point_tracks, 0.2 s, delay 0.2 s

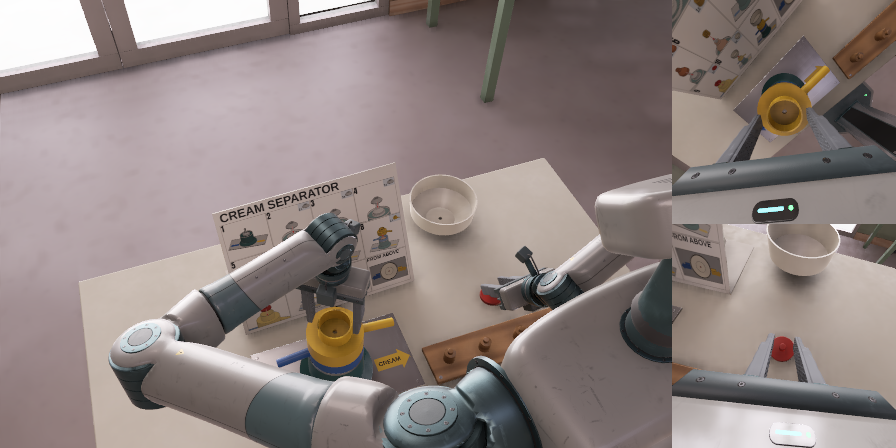R 367 143 1536, -27 4 96, 90 -35 27, 36. L -4 187 1293, 2 62 78, 96 21 -19, 82. Camera 2130, -2 -63 -77
0: (521.5, 287.3, 1.421)
1: (483.5, 289.2, 1.529)
2: (503.7, 280.2, 1.543)
10: (331.5, 285.2, 1.199)
11: (358.3, 325.6, 1.283)
12: (308.0, 312.9, 1.303)

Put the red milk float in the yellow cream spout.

0: (519.4, 291.0, 1.433)
1: (481.8, 292.6, 1.541)
2: (501.8, 283.7, 1.556)
10: (307.8, 297.5, 1.146)
11: (338.8, 321.5, 1.251)
12: (284.6, 319.5, 1.255)
